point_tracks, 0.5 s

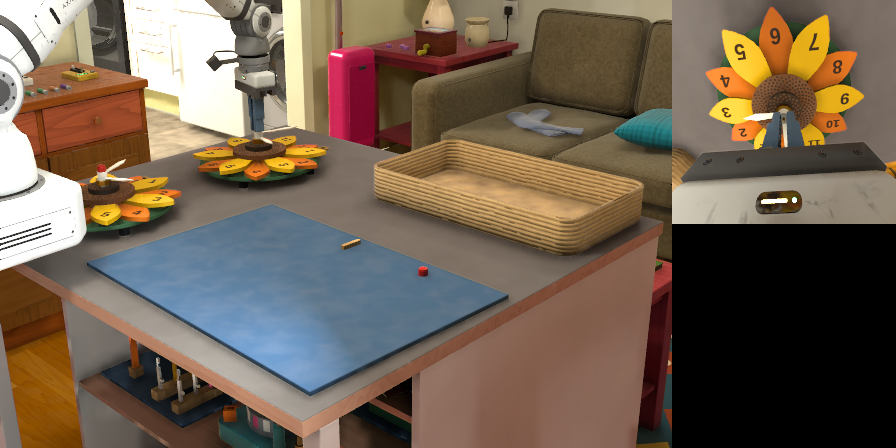R -170 -213 2006, 3 93 36, -49 -30 82, 7. Base. Camera 625, -2 -93 -36
0: (253.0, 69.0, 1.963)
1: (258.9, 125.6, 1.995)
2: (253.6, 122.9, 2.018)
base: (0.000, 0.000, 0.000)

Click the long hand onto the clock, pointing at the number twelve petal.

0: (253.5, 78.8, 1.971)
1: (259.5, 135.1, 2.002)
2: (254.0, 132.1, 2.026)
